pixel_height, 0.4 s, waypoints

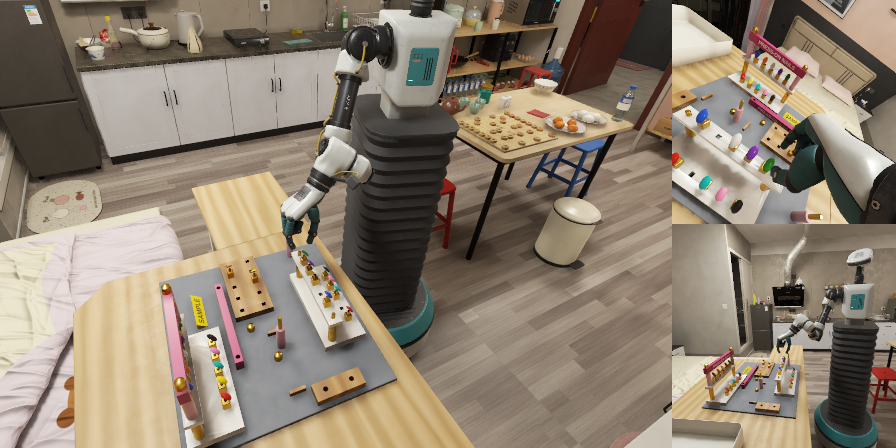R -56 622 715, 2 99 -16, -84 -7 -54, 17, tips 15 24 124, 15 70 126, 6 44 73, -10 41 66, -21 39 59. Base. Camera 801, 3 62 79, 100 -5 0

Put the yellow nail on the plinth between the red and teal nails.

R280238181502441506499t500500500i500500500m500499501r500500499l500500501 B500500500
